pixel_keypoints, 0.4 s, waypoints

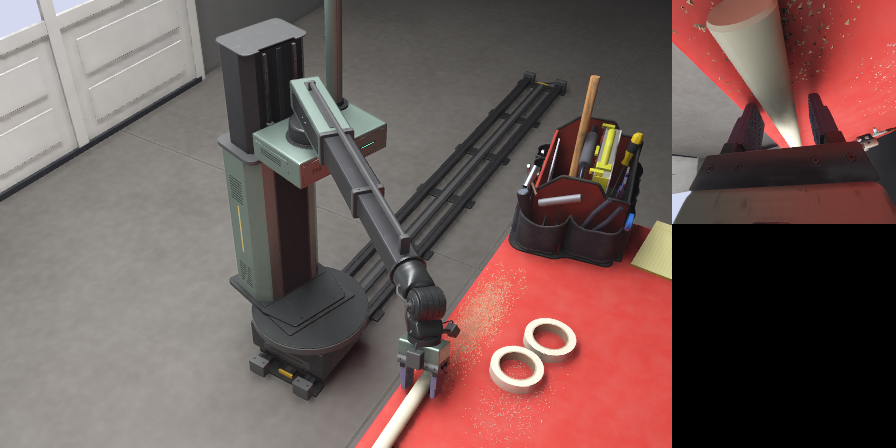R 179 337 1509, -2 96 28, 83 17 -53, 56. Base. Camera 1233, -1 -78 -62

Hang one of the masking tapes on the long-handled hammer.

R595645513572717505605733508 B500500500
